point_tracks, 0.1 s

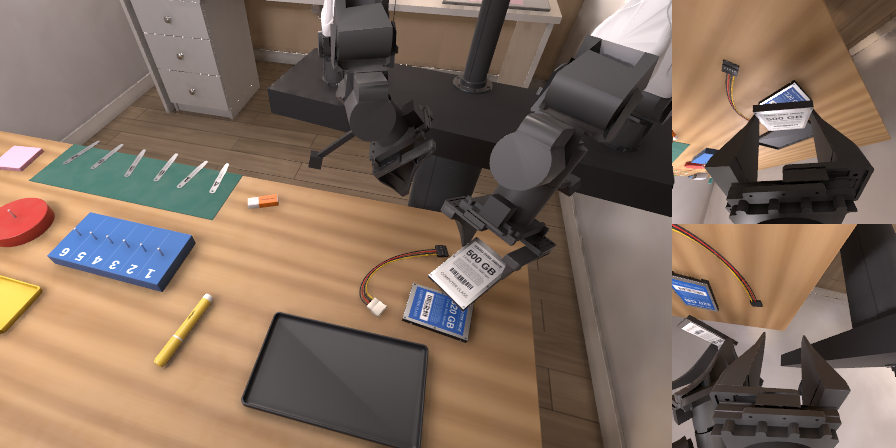R 114 -75 617, 65 55 53, 12 -76 64, 49. L 224 48 530, -31 78 55, 58 61 -54, 69. Camera 530, -2 -66 -75
0: (357.9, 132.2, 0.554)
1: (401.0, 193.6, 0.595)
2: (400.9, 166.4, 0.639)
10: (536.1, 188.3, 0.464)
11: (511.3, 276.3, 0.506)
12: (462.8, 236.4, 0.554)

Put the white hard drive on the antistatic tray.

0: (357.4, 131.4, 0.555)
1: (400.5, 192.7, 0.596)
2: (400.4, 165.6, 0.640)
10: (511.5, 202.6, 0.453)
11: (489.5, 291.7, 0.491)
12: (442.4, 257.1, 0.531)
